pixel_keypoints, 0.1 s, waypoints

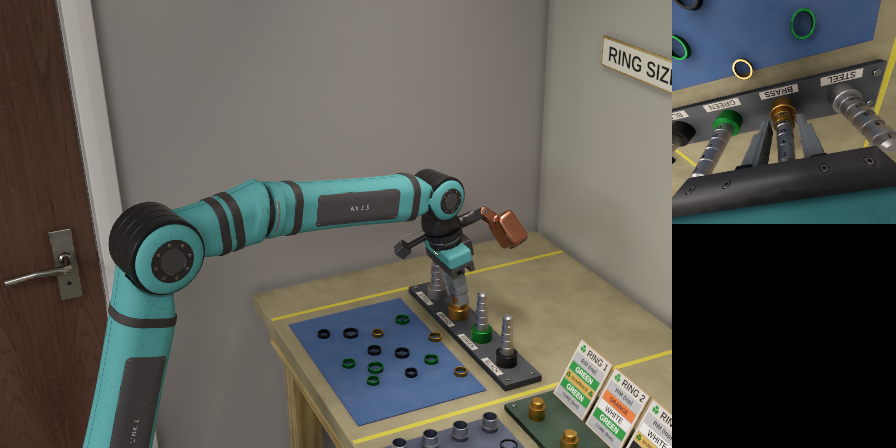R 236 135 1887, 24 84 48, -36 -38 85, 34. Camera 999, -4 -90 -43

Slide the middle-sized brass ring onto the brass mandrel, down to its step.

R605525499623613499610594499
